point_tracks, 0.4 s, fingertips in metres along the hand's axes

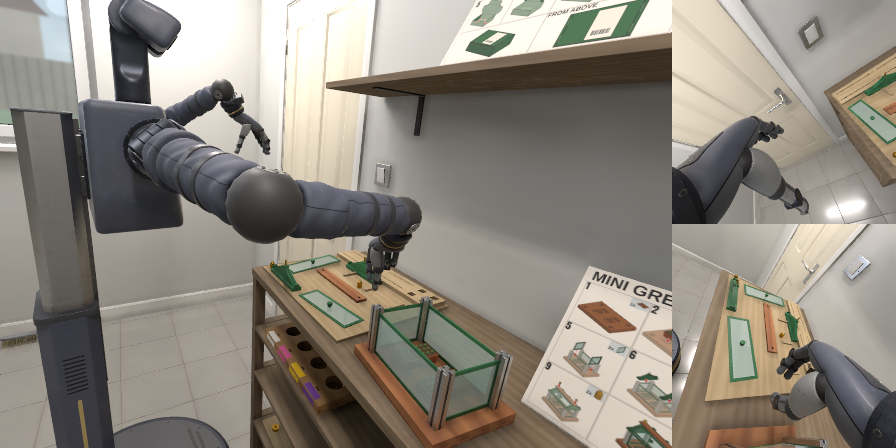R 91 133 808, -9 94 32, -4 -32 95, 28, tips 15 25 124, 23 68 125, 6 68 125, -10 40 66, -22 39 59. L -304 -267 1243, -8 96 26, -79 10 -60, 96, tips 15 12 123, 21 -106 124, 4 -106 125, -13 -107 122, -28 -104 102. Base. Camera 484, 8 -96 -26
0: (379.7, 231.9, 0.769)
1: (374.7, 284.1, 0.785)
2: (371.9, 274.4, 0.830)
3 thumb: (0.015, 0.025, 0.124)
4 index: (0.023, 0.068, 0.125)
5 middle: (0.006, 0.068, 0.125)
6 ring: (-0.010, 0.040, 0.066)
7 little: (-0.022, 0.039, 0.059)
10: (252.4, 115.7, 1.211)
11: (236.5, 149.4, 1.208)
12: (266.3, 150.5, 1.278)
13 thumb: (0.015, 0.012, 0.123)
14 index: (0.021, -0.106, 0.124)
15 middle: (0.004, -0.106, 0.125)
16 ring: (-0.013, -0.107, 0.122)
17 little: (-0.028, -0.104, 0.102)
base: (0.000, 0.000, 0.000)

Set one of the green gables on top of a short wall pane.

0: (346.9, 225.7, 0.844)
1: (341.0, 273.4, 0.859)
2: (345.3, 265.8, 0.903)
3 thumb: (0.015, 0.026, 0.124)
7 little: (-0.021, 0.039, 0.059)
10: (252.6, 115.8, 1.212)
11: (236.6, 149.5, 1.208)
12: (266.4, 150.5, 1.278)
base: (0.000, 0.000, -0.001)
